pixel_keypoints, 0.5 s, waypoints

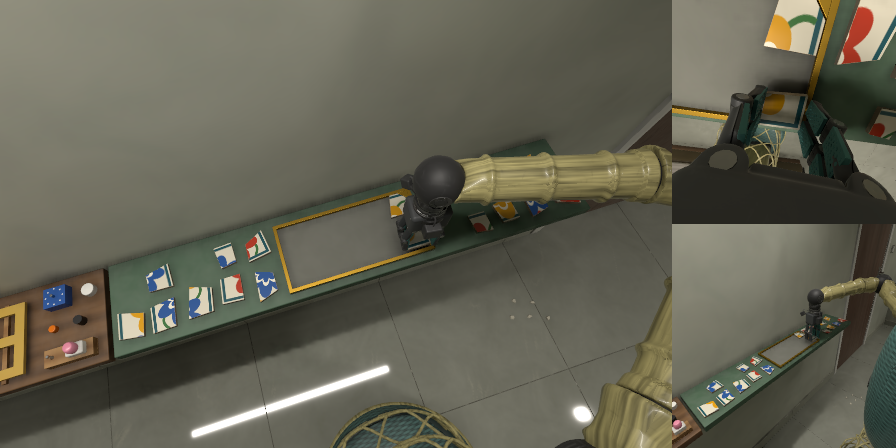R 181 24 876, 4 41 91, 98 -17 4, 53. Base. Camera 856, -4 -41 -91

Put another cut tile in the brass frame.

R589483511565522510594514509 B500500500
